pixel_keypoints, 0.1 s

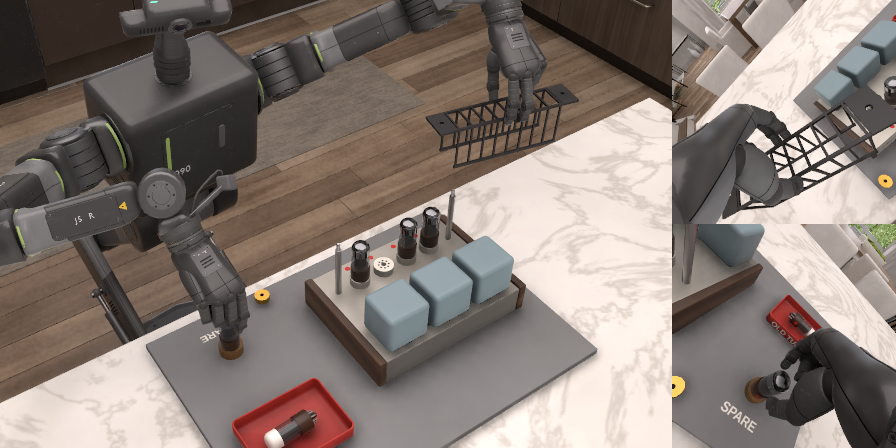R -169 143 1302, 1 74 67, 68 49 -54, 25, tips 15 19 125, 15 75 126, 7 43 74, -10 40 66, -21 39 59. L 278 -196 1399, 0 74 67, -38 -62 69, 48, tips 15 -15 124, 24 -78 126, 7 -78 125, -10 -43 56, -22 -42 51. Base. Camera 1076, -1 -74 -67

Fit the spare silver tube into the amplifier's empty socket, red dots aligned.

R383557503384629501398648504t500506500i500494500m500500500r500500500l500500500 L675227499657310496674334503t503470493i499516497m499514496r500501500l501500501 B500500500
